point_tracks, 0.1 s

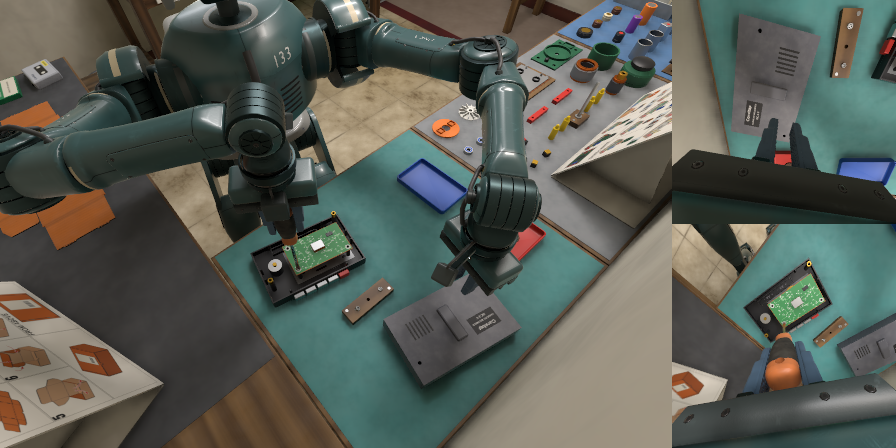R -78 0 577, 4 53 85, 99 -12 3, 32. L 207 92 608, 5 56 83, -45 -72 52, 18. Base. Camera 676, -5 -56 -83
0: (270.2, 173.0, 0.476)
1: (268.0, 225.2, 0.577)
2: (301.2, 221.2, 0.578)
10: (482.5, 241.1, 0.509)
11: (454.9, 270.4, 0.618)
12: (469.7, 289.1, 0.599)
base: (0.000, 0.000, 0.000)

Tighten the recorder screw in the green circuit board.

0: (268.7, 173.4, 0.478)
1: (278.3, 221.6, 0.582)
2: (290.1, 225.6, 0.577)
10: (482.5, 241.4, 0.510)
11: (455.0, 270.7, 0.619)
12: (469.7, 289.4, 0.599)
